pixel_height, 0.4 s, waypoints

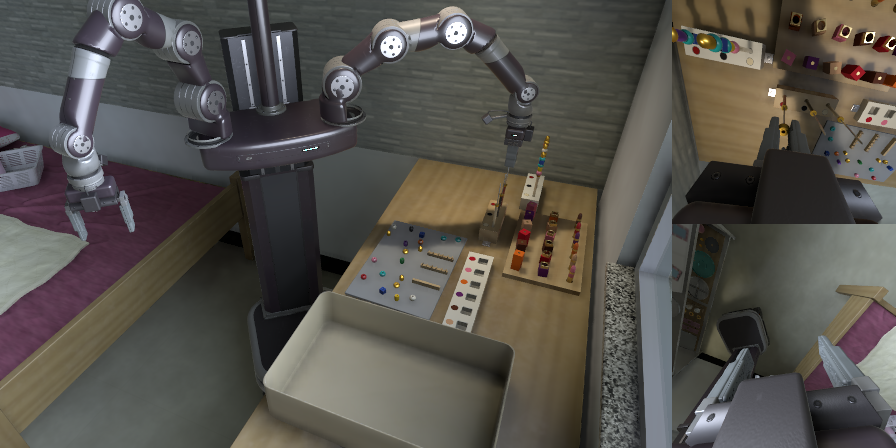R -555 650 901, 0 100 0, -97 0 -26, 94. L 495 743 1304, 0 100 0, -41 0 -91, 16. Base. Camera 951, -3 59 81, 100 4 0

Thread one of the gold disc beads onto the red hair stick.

R106228301500500500500 L506172166500500500485 B500500500
